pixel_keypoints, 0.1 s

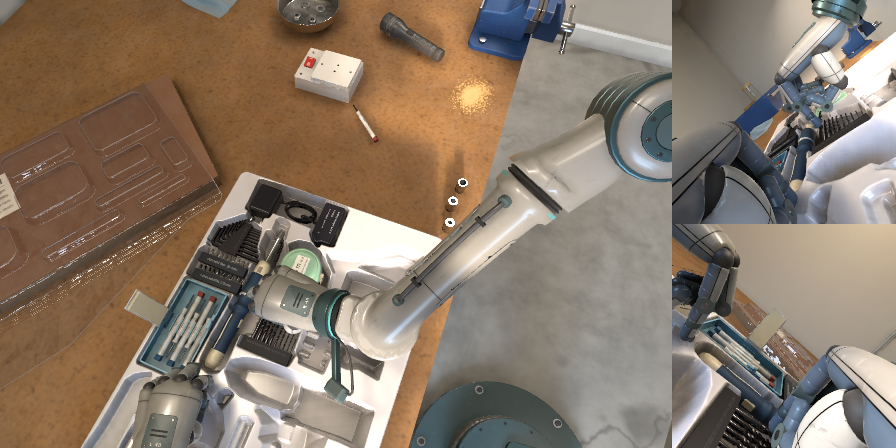R -109 134 668, -37 26 89, -85 -47 -21, 0, tips 21 45 80, 18 47 118, 6 37 88, -8 32 78, -20 32 71. L -185 230 627, 5 -1 100, -10 99 2, 0, tips 22 -45 80, 18 -51 119, 6 -36 86, -9 -32 78, -20 -32 71. Camera 738, -2 -44 -90

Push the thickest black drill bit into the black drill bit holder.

R451606513437623511425614511t499500500m500500499r500500500l500500500 L339793527373749521374728522t499500500i500501500m500500501r500500500l500500500
